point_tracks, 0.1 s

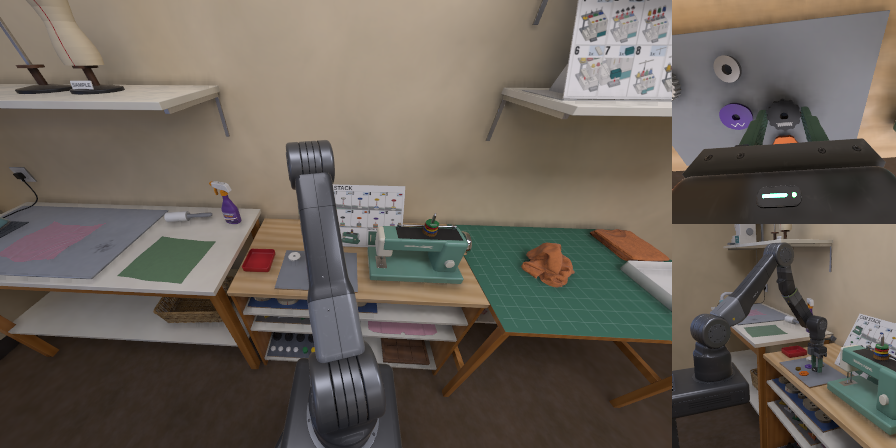R -32 181 976, 0 79 62, 100 3 -5, 49. Base. Camera 777, 0 -79 -62
0: (327.0, 244.5, 0.902)
1: (319.8, 264.3, 0.977)
2: (335.5, 265.0, 0.974)
base: (0.000, 0.000, 0.000)

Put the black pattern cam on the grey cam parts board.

0: (327.0, 246.5, 0.908)
1: (320.3, 265.9, 0.984)
2: (334.9, 266.6, 0.981)
